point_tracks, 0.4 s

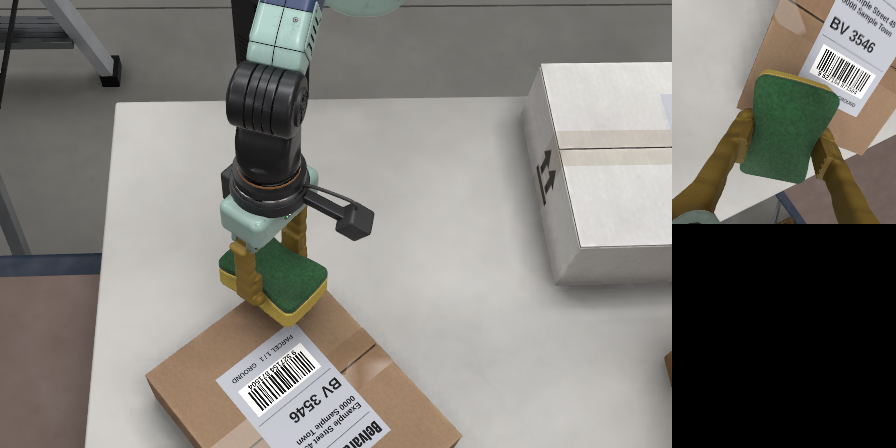R -63 42 824, -4 62 78, -60 61 -52, 50. Camera 878, 5 -48 -87
0: (269.0, 186.3, 0.730)
1: (293.6, 243.7, 0.842)
2: (248.0, 288.9, 0.806)

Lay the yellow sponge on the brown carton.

0: (305.4, 234.8, 0.741)
1: (324.9, 295.5, 0.848)
2: (274.0, 332.9, 0.813)
